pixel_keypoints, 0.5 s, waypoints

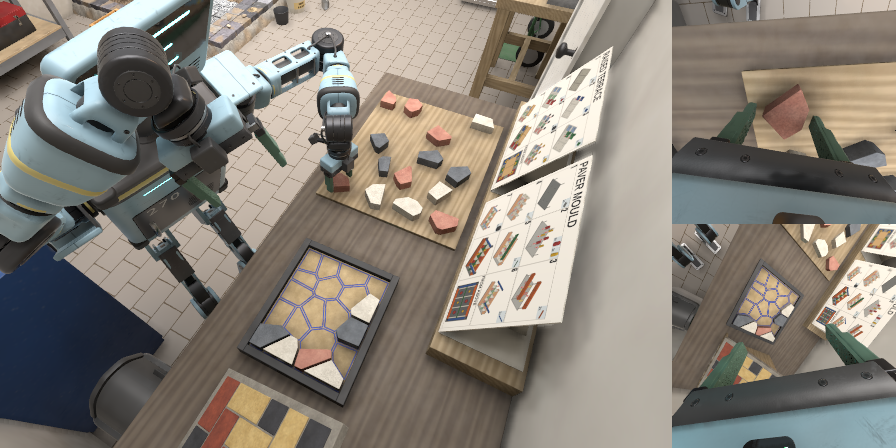R -137 -69 569, 37 44 82, 86 -50 -11, 110. L 11 -135 1154, 2 56 83, 69 -61 39, 75. Base. Camera 927, -1 -56 -83

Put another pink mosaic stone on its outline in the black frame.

R356354500 L502389494510422490495441499 B500500500
